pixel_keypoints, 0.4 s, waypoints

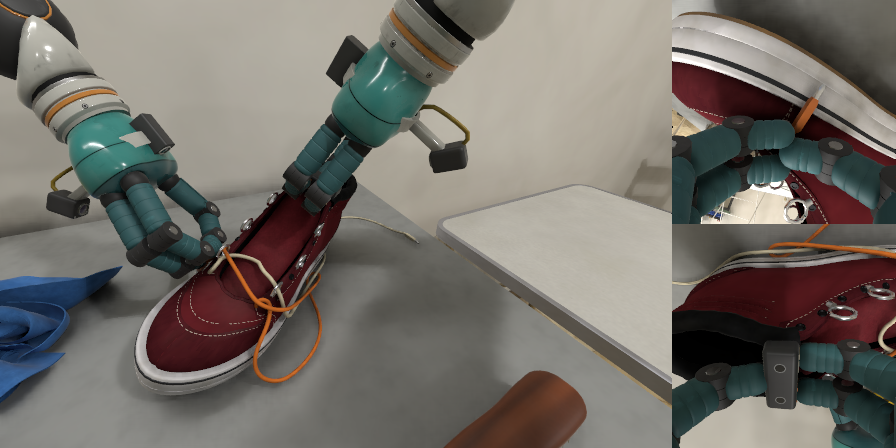R -23 -37 308, -51 54 67, -40 54 -74, 13, tips 0 -16 129, 12 14 130, -12 13 131. L -118 35 285, 57 79 22, 2 -28 96, 0, tips 0 6 129, 12 -3 130, -12 -3 131. Base. Head -12 30. Camera 1061, 0 -86 -50

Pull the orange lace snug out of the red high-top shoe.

R549302500482439486473453518t500518489i500484491m500482488 L287397502t500493495i500505497m500507496 B500500500
